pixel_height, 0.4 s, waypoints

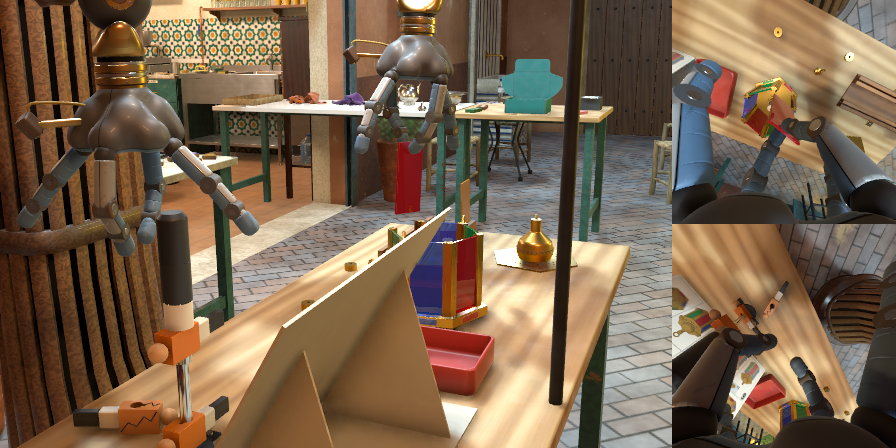R -250 235 897, 0 100 0, 20 0 98, 35, tips 0 -27 179, 146 0 157, 0 27 179, -146 0 158. L 124 185 1293, -6 100 -6, -67 0 74, 0, tips 0 8 178, 116 0 177, 0 -8 178, -116 0 177. Base. Camera 474, 0 24 97, 100 2 0

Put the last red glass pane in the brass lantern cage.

R135235238500500500499t500500500i500500500m500499499r500500500 L408153271502501501501t500477484i500500500m500534473r500500500 B500500500
